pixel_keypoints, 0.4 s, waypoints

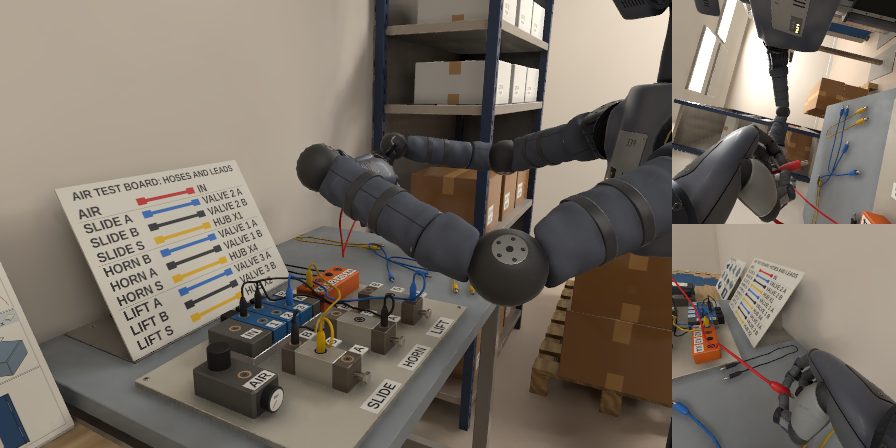R 54 -30 1264, -2 98 -21, -98 -6 -20, 0, tips 17 36 105, 19 56 107, 6 43 63, -9 41 57, -22 41 52. L 76 -39 948, 3 46 89, -83 51 -23, 1, tips 18 -34 106, 19 -55 109, 6 -45 62, -10 -43 56, -22 -42 50. Base. Camera 1251, 0 -97 -25

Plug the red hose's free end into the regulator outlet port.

R519407444525471417517469415t502519489i504481488m500502499r499501499l500500500 L523425447502486444509480447t503480487i505521484m500500500r500501500l501500500 B500500500
